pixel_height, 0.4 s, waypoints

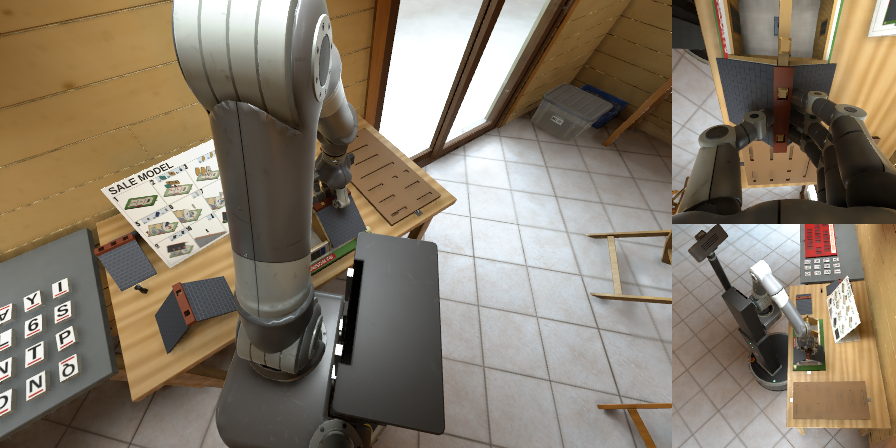R -13 653 532, -5 100 6, -55 -8 83, 16, tips 0 -24 175, 30 15 178, 0 15 178, -30 15 178. Base. Head -80 57. Camera 811, 0 83 55, 100 0 0

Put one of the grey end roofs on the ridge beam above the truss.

R331196159500500500506t500496500i500503500m500504500r500503500 B500500500
